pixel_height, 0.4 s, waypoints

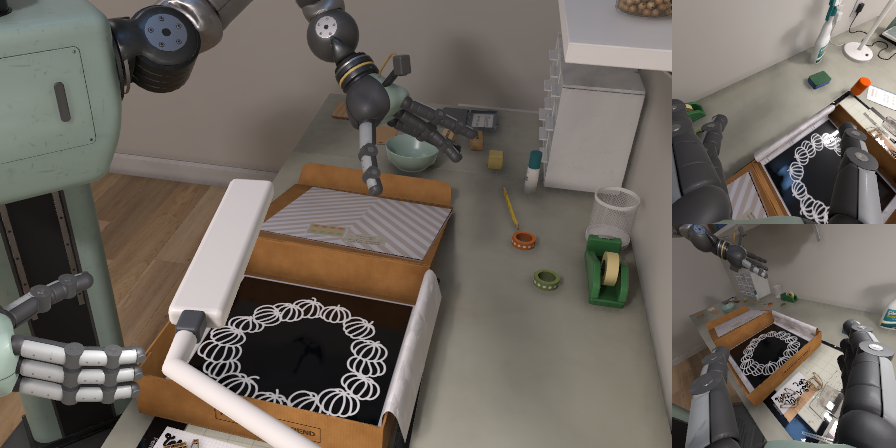R -238 476 546, 80 22 55, 54 10 -83, 126, tips 0 -75 145, 23 74 147, 0 74 147, -23 74 147. L 113 460 862, 50 60 -63, -79 2 -61, 126, tips 0 76 145, 23 -102 129, 0 -74 147, -23 -102 129. Camera 766, 0 54 84, 100 -1 0

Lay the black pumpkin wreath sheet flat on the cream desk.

R099324290500500500500 L395256194515452524500t500500500i500500500r500500500
